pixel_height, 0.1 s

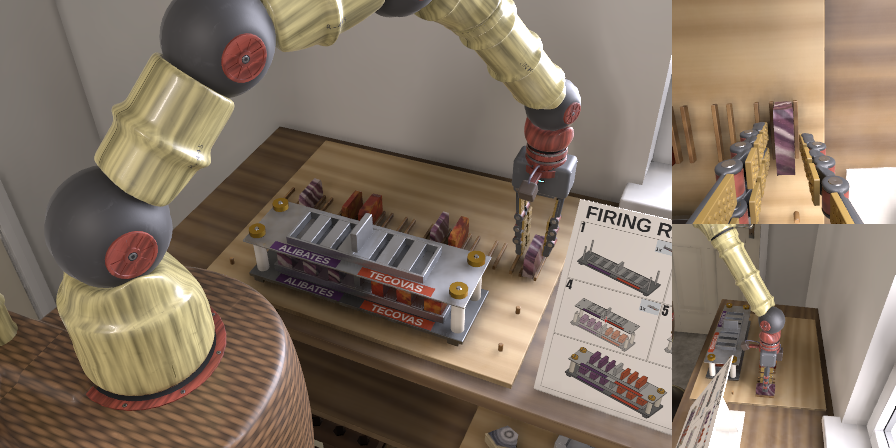R 282 884 999, 0 100 0, 88 0 -48, 30. Base. Camera 956, -5 63 77, 100 8 0

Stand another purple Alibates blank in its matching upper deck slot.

R534245063500500500500 B500500500
